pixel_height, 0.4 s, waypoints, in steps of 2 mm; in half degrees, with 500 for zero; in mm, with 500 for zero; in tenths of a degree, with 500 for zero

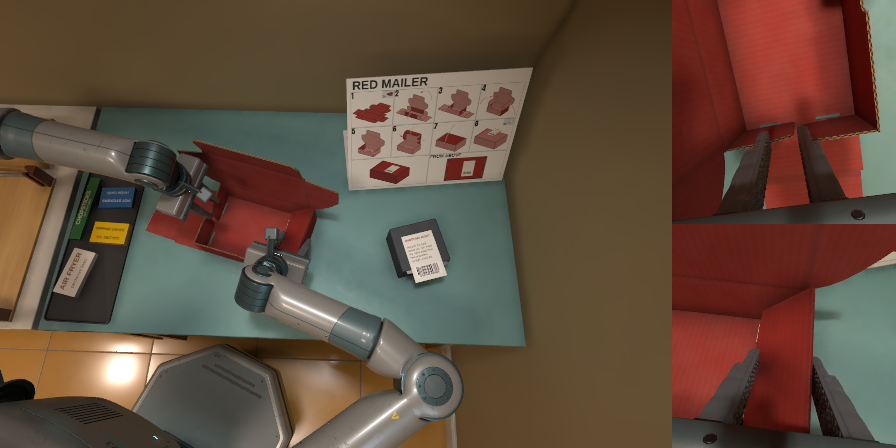R -103 901 289, 16 78 60, 95 4 -31, 54. L -311 873 367, 9 99 10, -33 12 -94, 30. Base. Camera 1759, 0 94 35, 100 0 0

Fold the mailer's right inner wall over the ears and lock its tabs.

R295240426499500500490 L209208439498500501501 B500500500
